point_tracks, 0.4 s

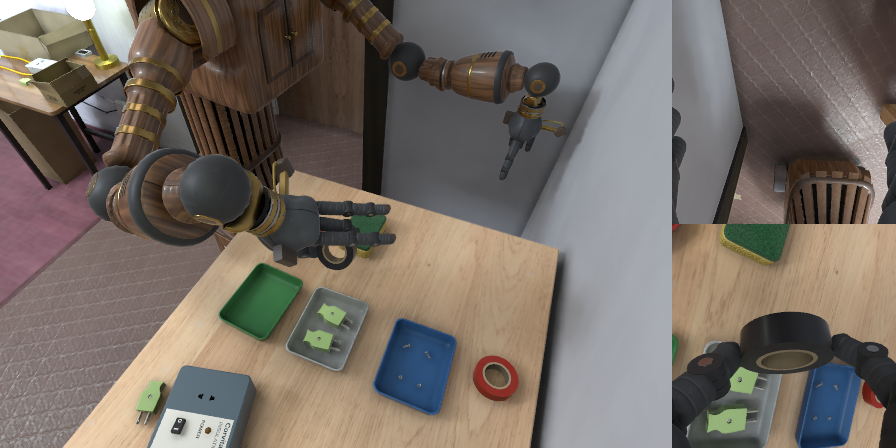R -9 33 631, 53 30 79, 84 -30 -45, 54, tips 0 -35 144, 23 102 130, 0 37 148, -23 102 130. L 485 -180 1117, 3 66 75, -54 64 -54, 126, tips 0 76 145, 23 -74 147, 0 -74 147, -23 -74 147. Camera 1433, -3 -66 -75
0: (280.4, 220.6, 0.536)
1: (309.9, 250.9, 0.648)
2: (349.9, 237.6, 0.615)
3: (0.000, -0.035, 0.144)
4: (0.023, 0.102, 0.130)
5: (0.000, 0.037, 0.148)
6: (-0.023, 0.102, 0.130)
10: (525.3, 120.3, 1.027)
11: (502.9, 172.7, 1.078)
12: (519.4, 143.2, 1.157)
13: (0.000, 0.076, 0.145)
14: (0.023, -0.074, 0.147)
15: (0.000, -0.074, 0.147)
16: (-0.023, -0.074, 0.147)

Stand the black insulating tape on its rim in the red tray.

0: (258.2, 217.1, 0.575)
1: (287.8, 226.1, 0.695)
2: (318.0, 222.5, 0.669)
3: (0.000, -0.023, 0.141)
4: (0.023, 0.105, 0.126)
5: (0.000, 0.017, 0.144)
6: (-0.023, 0.105, 0.126)
10: (525.5, 119.9, 1.028)
11: (503.2, 172.3, 1.079)
12: (519.5, 142.8, 1.158)
